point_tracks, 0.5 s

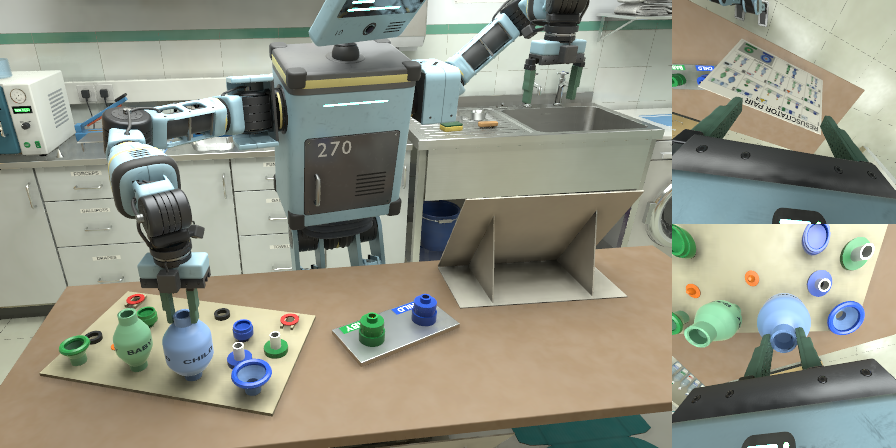R -282 169 919, 1 90 43, 100 0 -2, 32. L 491 -295 1145, 1 90 44, 95 -14 27, 110. Base. Camera 700, -1 -90 -43
0: (172.1, 257.6, 0.867)
1: (167.8, 314.3, 0.920)
2: (195.9, 314.4, 0.919)
10: (558.1, 39.5, 1.093)
11: (571.9, 92.8, 1.163)
12: (524.4, 96.9, 1.128)
base: (0.000, 0.000, 0.000)

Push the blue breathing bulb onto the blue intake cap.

0: (196.5, 222.8, 0.856)
1: (199.2, 282.1, 0.908)
2: (210.1, 282.2, 0.908)
